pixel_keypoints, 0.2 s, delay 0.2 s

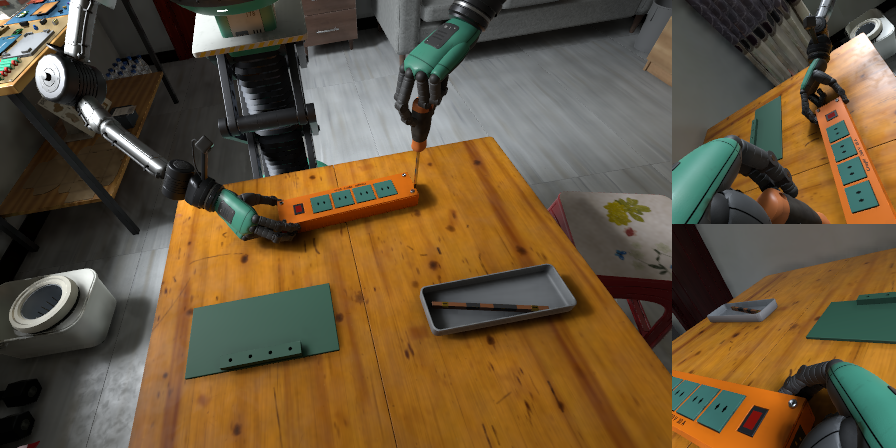R -105 -18 725, 81 4 58, 40 69 -61, 68, tips 15 7 125, 24 91 125, 6 90 125, -10 43 56, -22 42 51. L 142 -187 578, 10 68 73, 89 -39 24, 23, tips 16 -29 124, 24 -65 125, 6 -68 126, -10 -43 56, -21 -38 54. Base. Camera 1237, -10 -64 -77

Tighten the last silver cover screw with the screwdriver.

R393481500444468494455503506t500529496i499484500m500484498r500499500l500500500 L582218498582327504578340493t500474491i498512496m500516494r500500500l501500500 B500500500
